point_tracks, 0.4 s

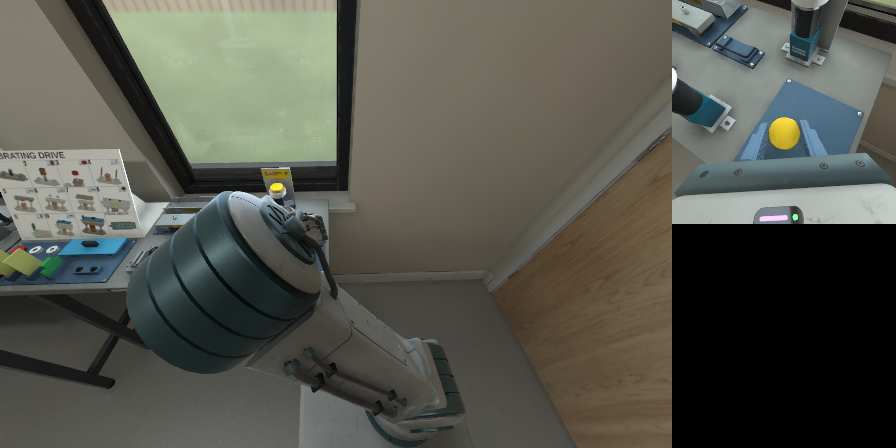R -142 56 719, -37 17 91, 81 -43 41, 44. Base. Camera 1420, 0 -69 -73
0: (299.3, 236.2, 0.609)
1: (281.9, 245.0, 0.706)
2: (299.5, 235.9, 0.732)
base: (0.000, 0.000, 0.000)

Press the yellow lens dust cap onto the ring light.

0: (276.2, 216.5, 0.539)
1: (260.9, 229.2, 0.635)
2: (277.9, 220.8, 0.658)
